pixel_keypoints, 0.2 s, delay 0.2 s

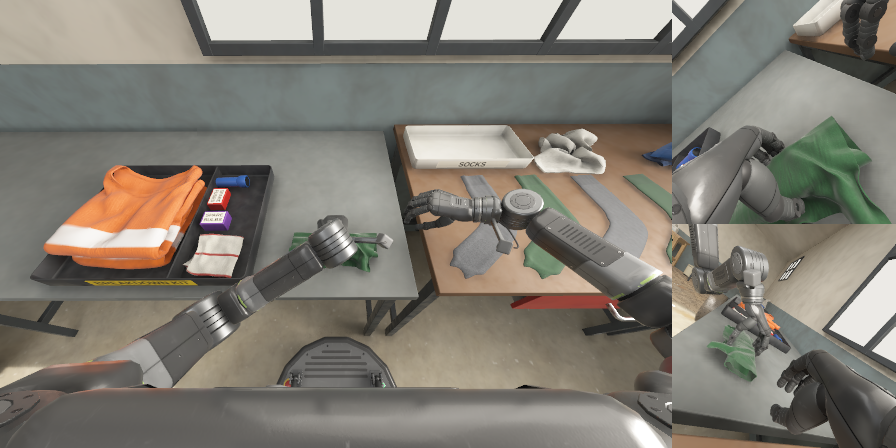R 211 -5 604, -50 35 79, -81 -52 -28, 24, tips 15 27 125, 21 66 125, 4 67 125, -13 66 122, -27 69 109. L 10 54 628, 0 55 84, 0 84 -55, 61, tips 15 -4 124, 21 -79 126, 4 -81 125, -12 -73 121, -27 -76 109. Base. Head 0 52. Camera 562, 0 -58 -82

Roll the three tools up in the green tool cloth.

R617468501581501499572491502t500499500i500501500m500500500r500500500l500500500 L503490498503543505502512492t501476499i500515498m500506499r500502500l500500500 B500500500
